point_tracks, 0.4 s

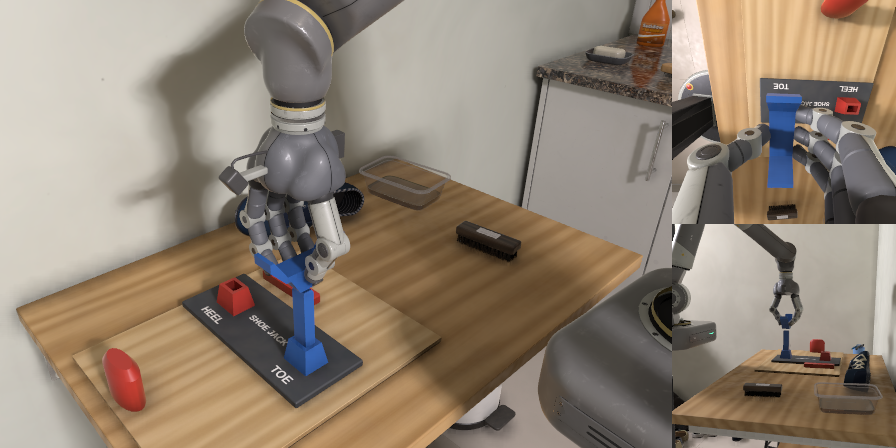R -45 42 742, -2 86 51, -66 -39 64, 26, tips 0 -29 175, 30 21 178, 0 21 178, -30 21 178. Base. Camera 588, -1 -87 -49
0: (297.7, 169.1, 0.681)
1: (310.7, 264.5, 0.728)
2: (287.5, 248.5, 0.757)
3: (0.000, -0.029, 0.175)
4: (0.030, 0.021, 0.178)
5: (0.000, 0.021, 0.178)
6: (-0.030, 0.021, 0.178)
base: (0.000, 0.000, 0.000)

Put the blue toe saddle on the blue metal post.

0: (298.3, 176.8, 0.686)
1: (307.3, 268.5, 0.737)
2: (291.7, 257.5, 0.757)
3: (0.000, -0.004, 0.166)
4: (0.030, 0.007, 0.173)
5: (0.000, 0.008, 0.174)
6: (-0.030, 0.008, 0.174)
